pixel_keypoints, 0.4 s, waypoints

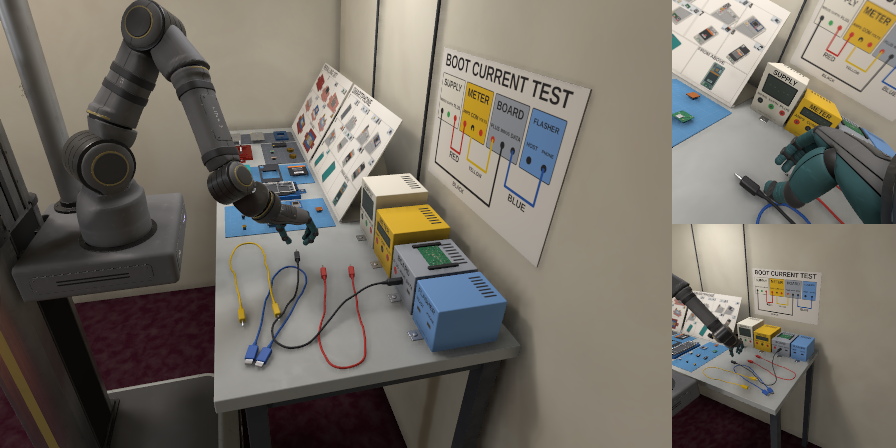R -84 32 907, 0 68 74, 99 -12 11, 22, tips 13 22 104, 18 56 105, 4 57 105. Base. Camera 541, 2 -87 -49

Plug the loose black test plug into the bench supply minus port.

R454487557450547546469544544t500499501
